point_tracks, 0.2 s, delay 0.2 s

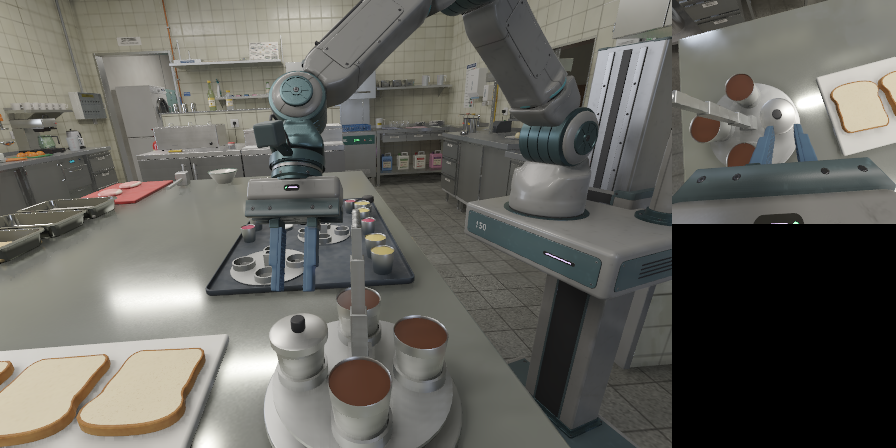R -50 67 379, -1 98 -21, -99 2 13, 26. Camera 1170, -5 -94 -33
0: (296.0, 182.3, 0.403)
1: (311.9, 280.3, 0.376)
2: (273.4, 280.1, 0.382)

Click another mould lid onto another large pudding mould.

0: (295.9, 172.2, 0.489)
1: (299.4, 252.9, 0.464)
2: (273.3, 250.4, 0.485)
